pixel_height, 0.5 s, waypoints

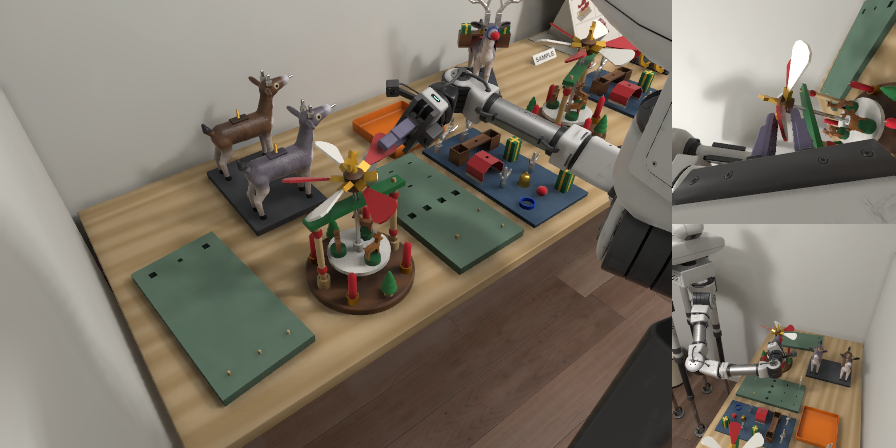R 58 453 675, -67 4 -75, -33 88 35, 20. Base. Camera 679, -3 67 74, 100 4 0

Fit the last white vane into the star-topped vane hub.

R397125229491519479500 B500500500
